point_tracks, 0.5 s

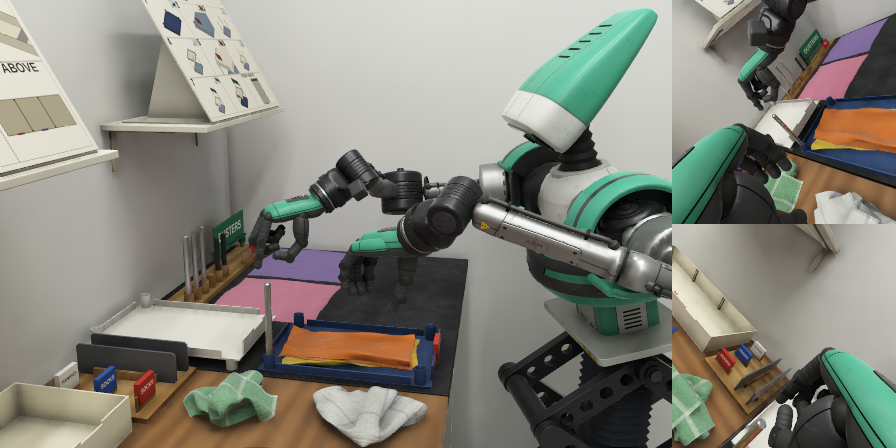R -114 67 1167, -30 95 10, -92 -27 -28, 0, tips 20 40 102, 16 67 129, 5 44 91, -10 40 66, -22 39 60. L 64 104 983, -15 89 44, 62 43 -66, 41, tips 15 -19 124, 21 -75 125, 4 -75 125, -13 -75 122, -28 -77 110. Base. Camera 556, 0 -97 -25
0: (289.8, 195.8, 1.156)
1: (274.7, 263.1, 1.170)
2: (263.7, 260.2, 1.164)
3: (0.020, 0.040, 0.102)
4: (0.016, 0.067, 0.129)
5: (0.005, 0.044, 0.091)
6: (-0.010, 0.040, 0.066)
7: (-0.022, 0.039, 0.060)
10: (393.8, 221.0, 0.930)
11: (392.6, 304.6, 0.963)
12: (365.0, 283.7, 1.003)
13: (0.015, -0.019, 0.124)
14: (0.021, -0.075, 0.125)
15: (0.004, -0.075, 0.125)
16: (-0.013, -0.075, 0.122)
17: (-0.028, -0.077, 0.110)
base: (0.000, 0.000, 0.000)

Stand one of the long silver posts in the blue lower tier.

0: (289.7, 196.2, 1.156)
1: (300.5, 270.3, 1.183)
2: (237.0, 253.5, 1.151)
3: (0.015, -0.012, 0.123)
4: (0.024, 0.106, 0.124)
5: (0.006, 0.106, 0.126)
6: (-0.010, 0.040, 0.067)
7: (-0.021, 0.039, 0.060)
10: (393.7, 221.3, 0.931)
11: (392.7, 304.9, 0.963)
12: (364.9, 284.0, 1.003)
14: (0.021, -0.074, 0.125)
